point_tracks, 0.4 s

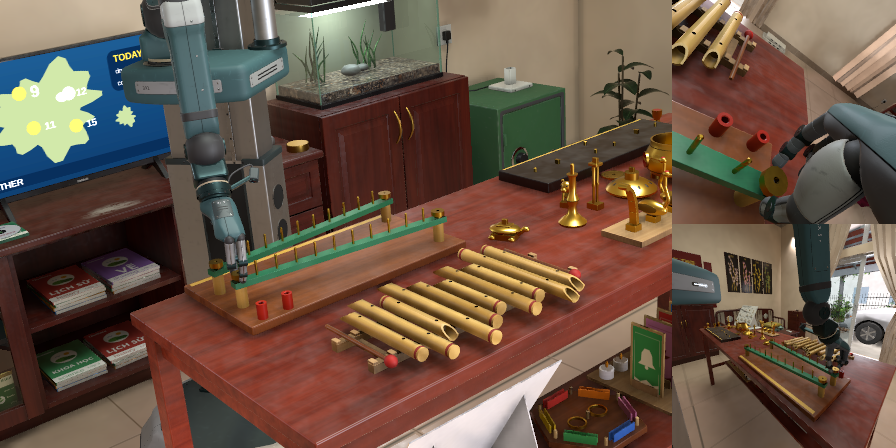R -180 87 1724, 10 93 36, 25 33 -91, 17, tips 11 25 124, 20 69 125, 7 45 69. Base. Camera 1551, -10 -93 -36
0: (227.5, 209.6, 1.681)
1: (235.0, 267.1, 1.741)
2: (238.2, 274.6, 1.707)
3: (0.011, 0.025, 0.124)
4: (0.020, 0.069, 0.125)
5: (0.007, 0.045, 0.069)
base: (0.000, 0.000, 0.000)

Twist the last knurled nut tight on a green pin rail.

0: (227.4, 209.6, 1.681)
1: (235.7, 268.8, 1.733)
2: (237.4, 272.8, 1.715)
3: (0.005, 0.040, 0.123)
4: (0.027, 0.053, 0.123)
